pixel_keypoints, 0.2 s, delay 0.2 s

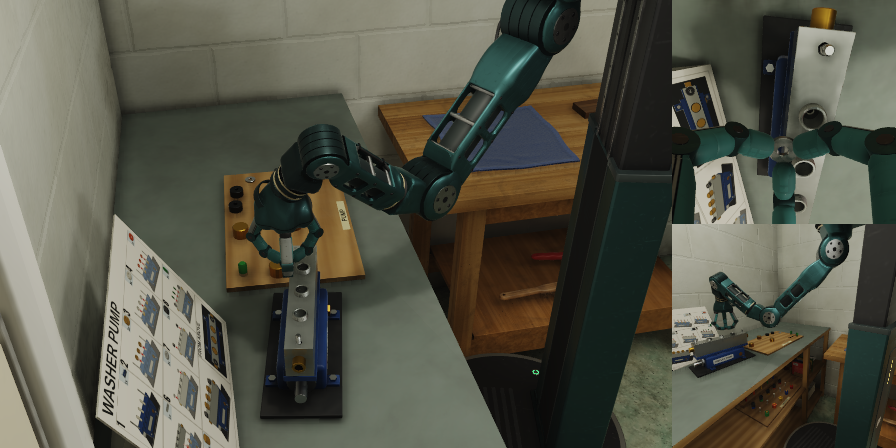R -81 68 1248, 1 82 58, 91 23 -35, 18, tips 0 -18 136, 15 8 136, -15 8 136. Base. Camera 934, -2 -82 -57

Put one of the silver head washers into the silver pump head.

R451502452449592451462596457t500510493i485491488m515491488 B500500500
